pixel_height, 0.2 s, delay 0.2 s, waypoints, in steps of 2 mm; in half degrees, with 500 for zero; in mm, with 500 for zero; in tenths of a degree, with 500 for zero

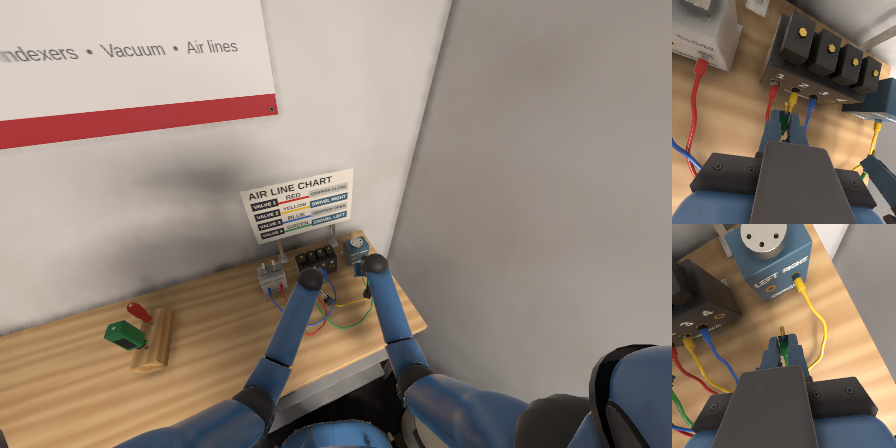R 107 768 528, -7 87 50, 99 3 10, 14. L -89 766 487, -6 83 55, 86 -24 45, 14. Base. Camera 1747, 0 69 72, 100 0 0

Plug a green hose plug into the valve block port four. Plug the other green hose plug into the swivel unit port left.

R360264481502472493486 L332271481500501499486 B499501500
